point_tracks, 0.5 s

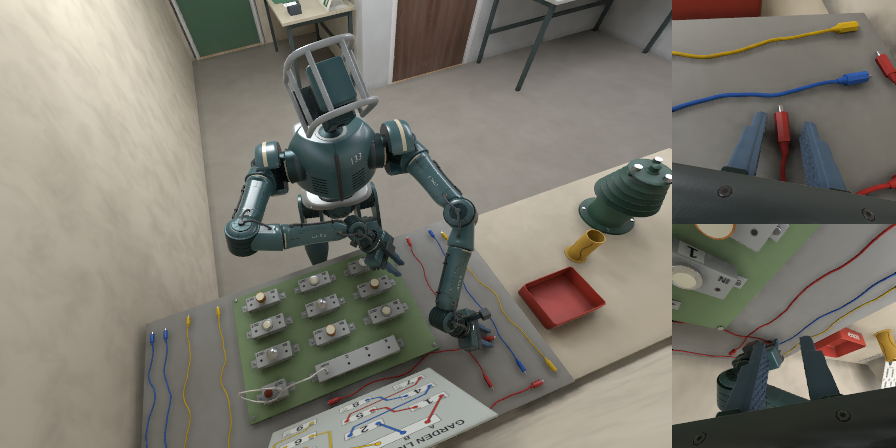R 194 136 931, 68 60 43, 35 -77 53, 30. L 467 351 924, 81 41 42, -11 81 -58, 32. Base. Camera 1005, -9 -59 -80
0: (373.2, 244.8, 0.879)
1: (395.2, 273.7, 0.917)
2: (399.1, 259.9, 0.944)
10: (461.9, 326.5, 0.873)
11: (487.9, 345.7, 0.909)
12: (484.7, 328.2, 0.939)
base: (0.000, 0.000, 0.000)

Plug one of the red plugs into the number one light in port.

0: (373.3, 245.0, 0.879)
1: (395.3, 273.9, 0.917)
2: (399.2, 260.1, 0.944)
10: (461.9, 327.0, 0.875)
11: (486.6, 340.3, 0.921)
12: (485.4, 333.7, 0.932)
